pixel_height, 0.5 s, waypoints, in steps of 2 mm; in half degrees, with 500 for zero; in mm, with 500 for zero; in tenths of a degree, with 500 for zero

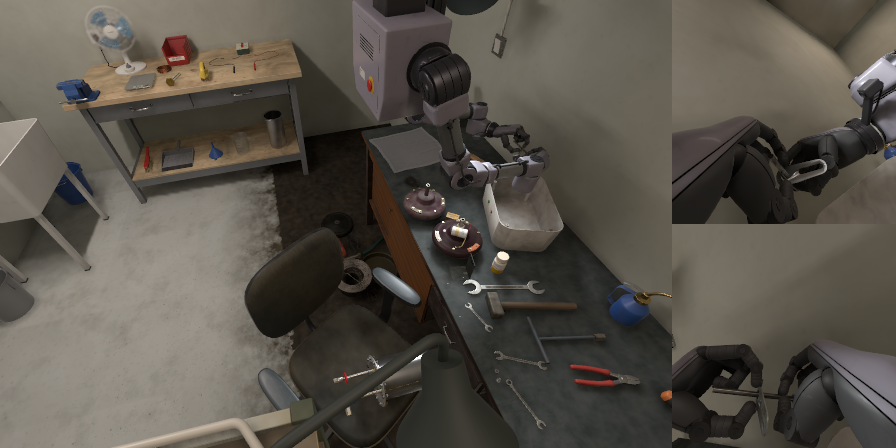R 737 852 1145, 3 41 91, 91 -38 14, 0, tips 15 37 108, 21 51 110, 5 44 67, -12 42 60, -27 39 55. L 716 831 1153, 54 54 -64, -51 82 26, 9, tips 15 -27 109, 22 -58 110, 5 -45 63, -12 -43 56, -28 -40 51. Base. Camera 1818, -4 73 68, 100 6 0

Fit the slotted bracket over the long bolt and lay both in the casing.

R527153483t501503498i500496498m500500500r500500500l500500500 L523148494500500500503t500503500i501496500m500500502r500501502l500501501 B500500500
